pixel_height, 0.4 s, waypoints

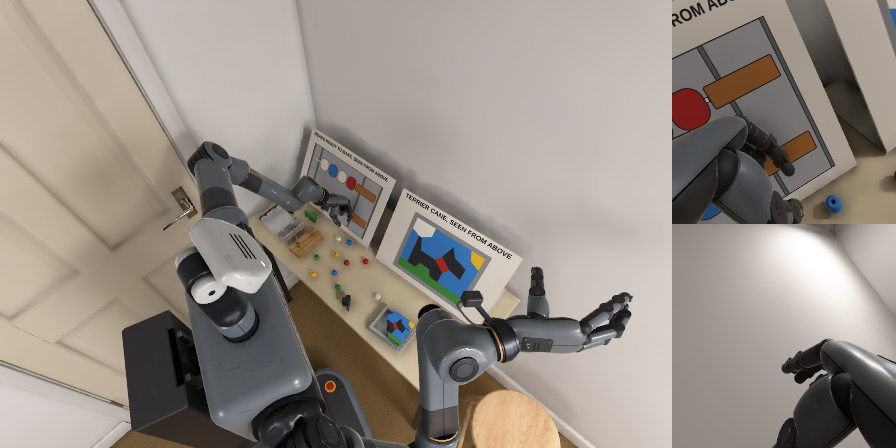R 324 576 265, 64 13 76, 77 -23 -60, 96, tips 17 -13 122, 29 106 123, 6 107 125, -18 107 121. L -78 1149 838, 9 96 -28, -77 -11 -63, 13, tips 17 -26 123, 25 -66 125, 6 -44 75, -13 -40 67. Base. Camera 1249, -7 81 58, 100 9 0

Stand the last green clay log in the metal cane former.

R576288674500500500500 L309205085491453494501t500500500i500500500m500500501r500500500
